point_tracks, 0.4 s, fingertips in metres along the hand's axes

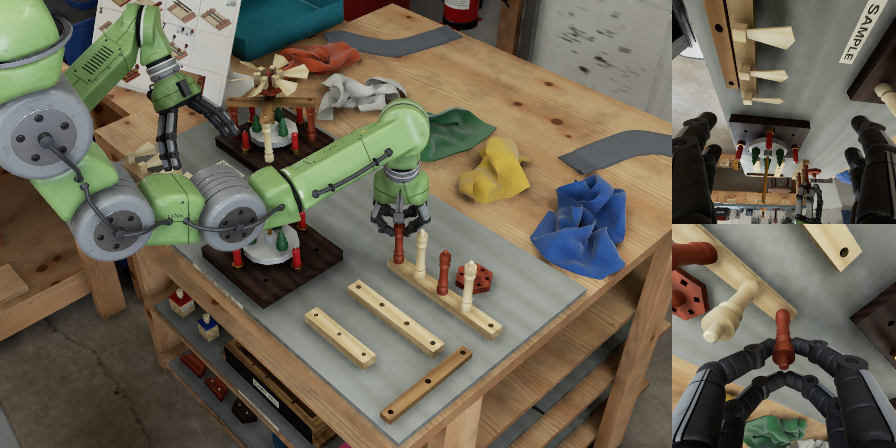R 114 -3 1425, 4 58 82, -100 -4 8, 10, tips 18 -13 146, 18 13 147, -18 6 144, -18 -4 144. L -265 -151 1556, 39 87 29, 67 -49 56, 126, tips 18 74 147, 18 -74 147, -18 -74 147, -18 74 147. Base. Camera 1885, -2 -77 -64
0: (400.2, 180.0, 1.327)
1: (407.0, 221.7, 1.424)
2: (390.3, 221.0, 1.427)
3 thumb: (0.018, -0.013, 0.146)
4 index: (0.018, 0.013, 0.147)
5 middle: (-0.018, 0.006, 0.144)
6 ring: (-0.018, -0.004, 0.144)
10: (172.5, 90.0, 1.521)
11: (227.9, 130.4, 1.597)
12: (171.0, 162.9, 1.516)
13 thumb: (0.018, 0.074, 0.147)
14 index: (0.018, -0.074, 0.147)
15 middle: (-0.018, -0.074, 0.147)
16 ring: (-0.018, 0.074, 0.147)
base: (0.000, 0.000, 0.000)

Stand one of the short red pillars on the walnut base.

0: (395.8, 167.4, 1.312)
1: (400.8, 210.4, 1.409)
2: (389.6, 209.7, 1.411)
3 thumb: (0.018, 0.007, 0.136)
4 index: (0.018, -0.016, 0.130)
5 middle: (-0.018, -0.014, 0.132)
6 ring: (-0.018, 0.016, 0.132)
10: (172.4, 90.0, 1.521)
11: (227.8, 130.4, 1.597)
12: (170.9, 162.9, 1.515)
